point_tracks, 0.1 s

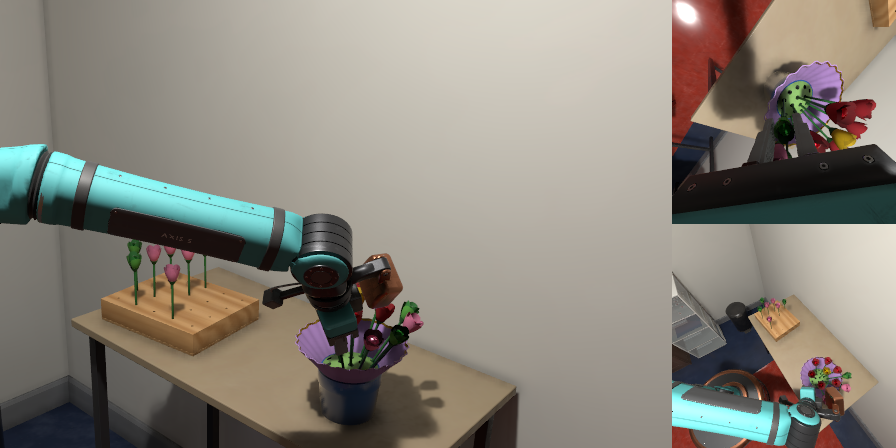R 2 185 1150, 10 66 74, -32 -69 65, 25. Base. Camera 735, 6 -95 -32
0: (328.8, 294.4, 1.061)
1: (340.9, 349.2, 1.135)
2: (332.1, 327.2, 1.165)
base: (0.000, 0.000, 0.000)

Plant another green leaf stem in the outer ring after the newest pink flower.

0: (328.9, 294.6, 1.061)
1: (340.8, 348.9, 1.136)
2: (332.4, 327.9, 1.164)
